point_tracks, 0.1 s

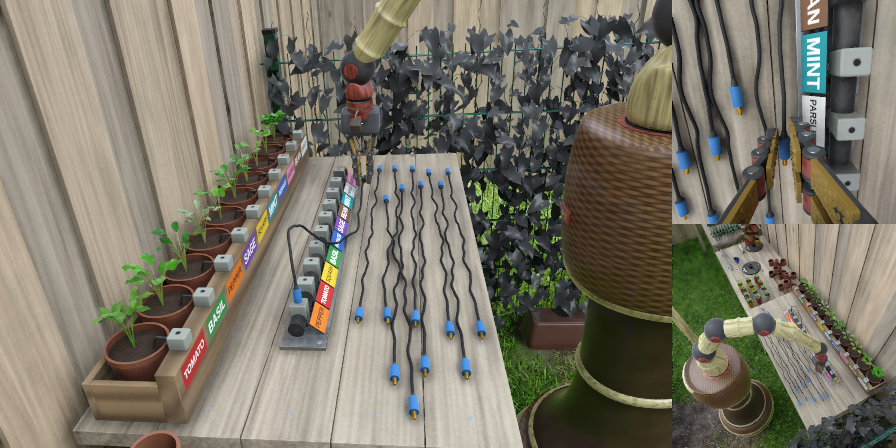R 72 -124 1390, 8 87 49, -99 0 15, 12. Base. Camera 579, -7 -89 -45
0: (360.3, 130.8, 1.331)
1: (368.9, 175.0, 1.387)
2: (356.6, 175.2, 1.392)
base: (0.000, 0.000, 0.000)

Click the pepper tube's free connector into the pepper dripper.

0: (355.3, 111.3, 1.298)
1: (361.6, 159.0, 1.344)
2: (353.7, 159.1, 1.348)
